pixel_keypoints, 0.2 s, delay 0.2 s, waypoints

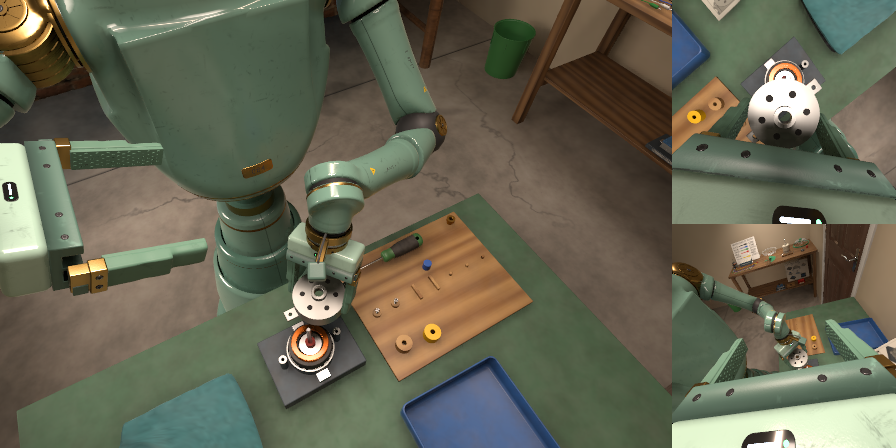R -147 -21 363, 79 -14 60, 49 73 -47, 110. L -28 119 702, -12 79 61, -92 -32 24, 88. Base. Camera 820, 0 -57 -82

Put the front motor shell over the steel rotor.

R157489499312390500357547499 L486538488453603487506634491 B500500500
